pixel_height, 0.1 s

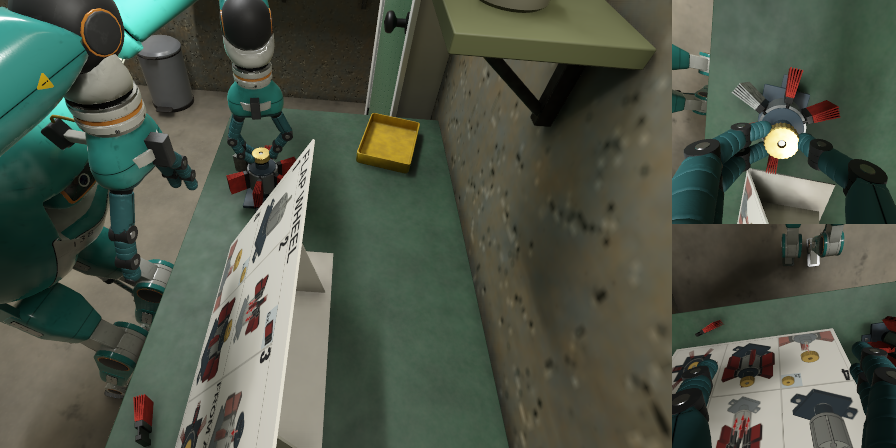R -195 372 306, 0 100 0, 13 0 99, 126, tips 0 -75 146, 12 74 147, -12 74 147. L -110 474 565, 0 100 0, 99 0 14, 24, tips 0 20 145, 12 -20 146, -12 -21 146. Base. Camera 591, 5 77 64, 100 -6 0

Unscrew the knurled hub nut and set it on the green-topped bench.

R158219219 L260151118499447500485t500474488i500519493m500520493 B500500500
